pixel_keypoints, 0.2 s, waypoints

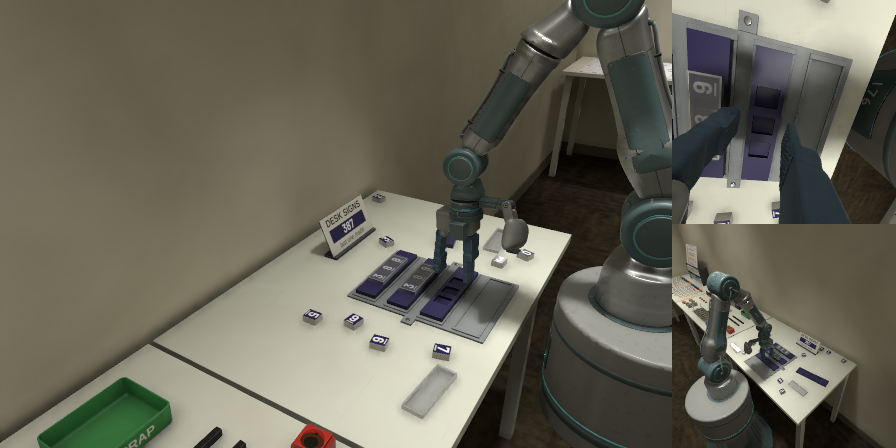R 281 109 1173, 9 92 37, 78 17 -61, 54. Base. Camera 678, -1 -90 -44

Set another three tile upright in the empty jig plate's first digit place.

R638475519625544521649560509 B501500500
